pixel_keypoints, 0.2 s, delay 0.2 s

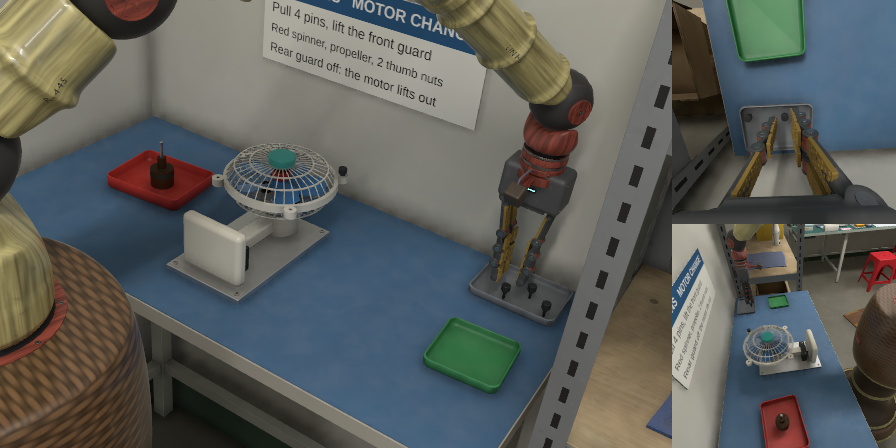R 264 66 1240, -11 83 55, -83 -38 41, 22. Base. Camera 1565, 9 -84 -54

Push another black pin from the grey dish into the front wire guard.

R691472504 B500500500
